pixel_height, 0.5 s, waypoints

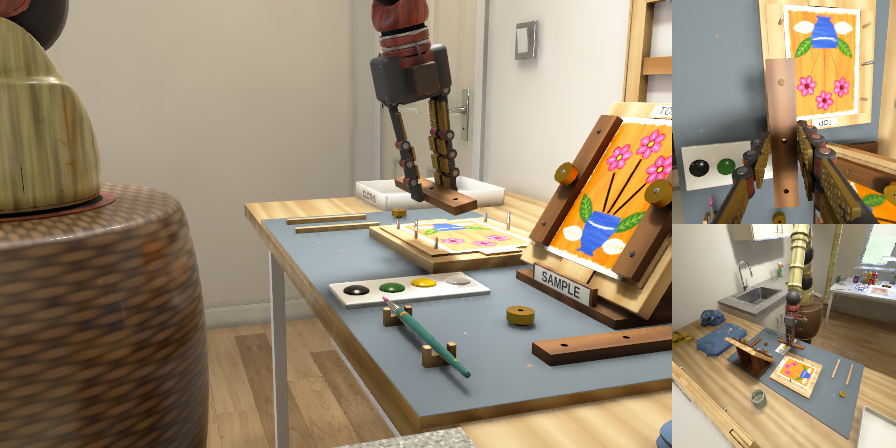R 128 130 875, 20 97 12, 93 -23 29, 31. Base. Camera 270, 0 21 98, 100 1 0

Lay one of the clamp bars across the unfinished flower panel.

R415196103488499522469 B500500500
